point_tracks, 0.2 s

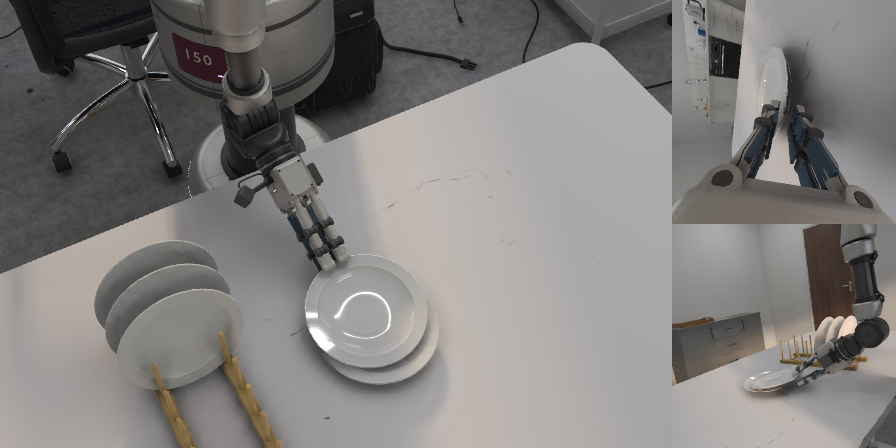R -11 49 1410, 48 88 0, -27 15 95, 20. Camera 1227, -2 -58 -81
0: (291.1, 187.4, 1.410)
1: (331.1, 252.5, 1.391)
2: (324.5, 255.5, 1.429)

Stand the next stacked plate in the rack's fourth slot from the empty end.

0: (292.2, 190.4, 1.413)
1: (332.6, 254.7, 1.389)
2: (326.3, 258.4, 1.427)
